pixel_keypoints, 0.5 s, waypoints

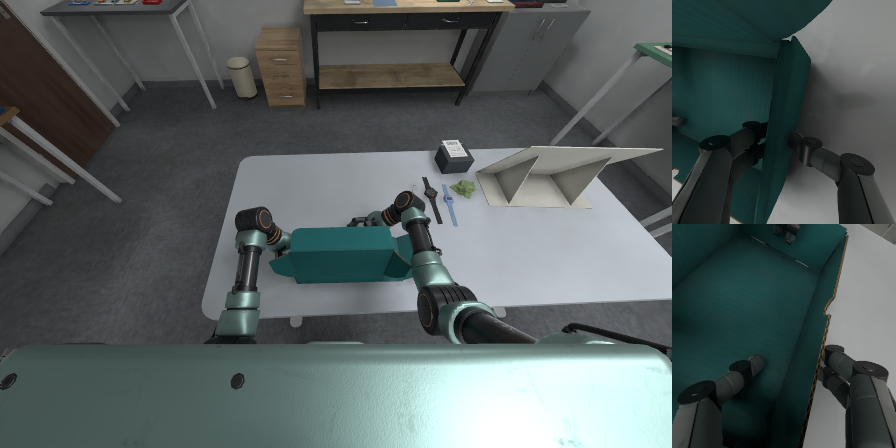R 69 51 818, -65 46 60, -40 -89 23, 43, tips 0 -29 145, 12 31 147, -12 31 147. L -129 113 766, 36 51 78, -92 31 22, 7, tips 0 11 140, 12 -11 143, -12 -14 144. Base. Head 0 57. Camera 741, 0 -54 -84

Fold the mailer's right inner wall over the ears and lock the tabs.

R542502513521538510512510513t500484503i500496500m500501500 L443524514460547512465546514t500482490i500517493m500517492 B500500500
